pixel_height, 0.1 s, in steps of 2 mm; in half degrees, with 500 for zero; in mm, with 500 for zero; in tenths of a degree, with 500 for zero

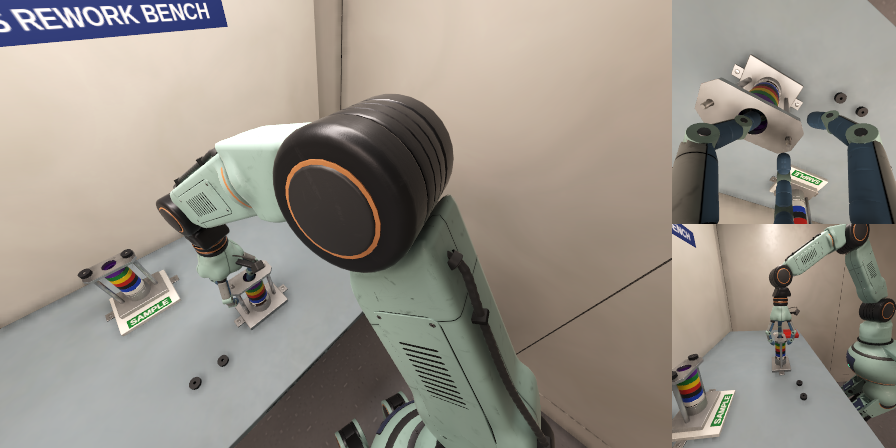R -245 514 306, -1 100 0, -72 -1 -70, 61, tips 0 -38 147, 33 19 146, -34 19 147. Base. Camera 1515, 0 70 71, 100 0 0

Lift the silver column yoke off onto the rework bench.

R234285501500500500492t500506500i496497500m505498500 B500500500
